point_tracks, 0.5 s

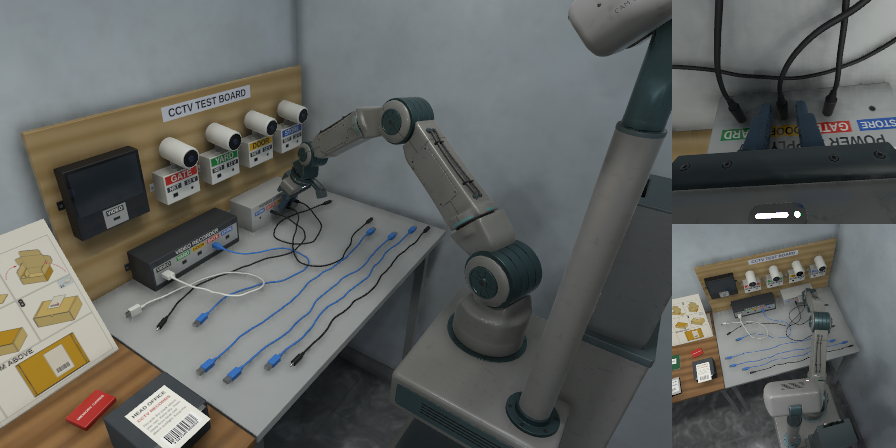R -158 -62 1420, -42 60 68, -57 41 -72, 25. Base. Camera 717, 3 -86 -51
0: (298.7, 177.5, 1.339)
1: (289.2, 200.5, 1.436)
2: (279.9, 205.9, 1.404)
base: (0.000, 0.000, 0.000)

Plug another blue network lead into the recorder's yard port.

0: (296.8, 176.7, 1.270)
1: (286.4, 203.6, 1.361)
2: (278.5, 209.9, 1.326)
base: (0.000, 0.000, -0.001)
